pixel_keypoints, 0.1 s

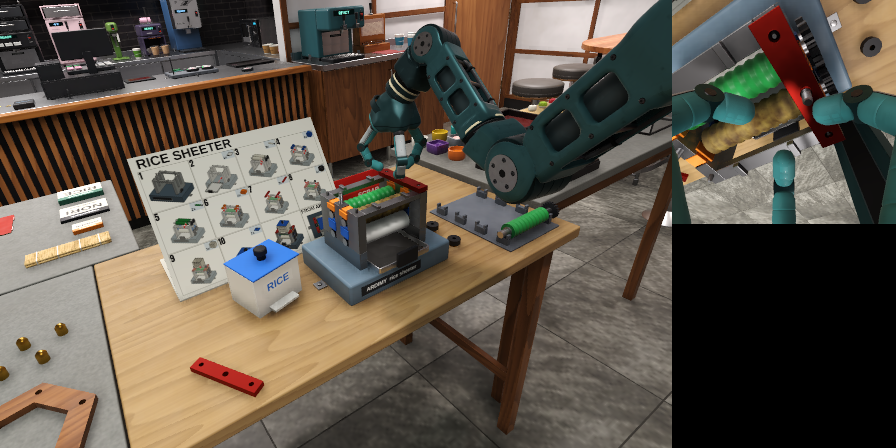R 119 -104 820, 7 87 48, 89 16 -42, 48, tips 0 -32 136, 27 16 136, -28 16 136. Base. Camera 1311, -7 -87 -48

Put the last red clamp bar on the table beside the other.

R562343521547427519577432519t500500500i500500500m500500500 B500500500
